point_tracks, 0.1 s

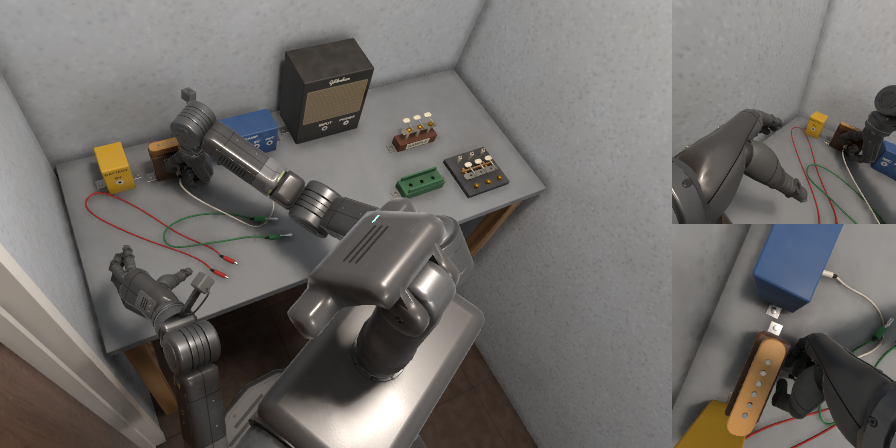R -378 -116 1181, -78 39 49, 60 20 78, 9, tips 17 29 106, 17 65 108, 7 43 73, -10 41 63, -22 39 56. L -336 73 932, -10 -37 92, 91 34 24, 96, tips 15 12 123, 21 -106 124, 4 -106 125, -13 -107 122, -28 -104 102. Base. Camera 1854, 16 -51 -85
0: (208.9, 150.6, 1.122)
1: (170.7, 172.2, 1.170)
2: (181.1, 175.7, 1.192)
3: (0.017, 0.029, 0.106)
4: (0.017, 0.065, 0.108)
5: (0.007, 0.043, 0.073)
6: (-0.010, 0.041, 0.063)
7: (-0.022, 0.039, 0.056)
10: (139.0, 294.1, 0.821)
11: (186.0, 271.5, 0.946)
12: (124.3, 251.7, 0.918)
13: (0.015, 0.012, 0.123)
14: (0.021, -0.106, 0.124)
15: (0.004, -0.106, 0.125)
16: (-0.013, -0.107, 0.122)
17: (-0.028, -0.104, 0.102)
base: (0.000, 0.000, 0.000)

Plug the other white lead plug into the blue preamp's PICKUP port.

0: (215.3, 151.0, 1.102)
1: (176.1, 171.0, 1.152)
2: (186.7, 174.6, 1.175)
4: (0.018, 0.065, 0.108)
6: (-0.010, 0.041, 0.065)
7: (-0.021, 0.039, 0.058)
10: (139.0, 294.1, 0.821)
11: (186.0, 271.5, 0.946)
12: (124.3, 251.6, 0.918)
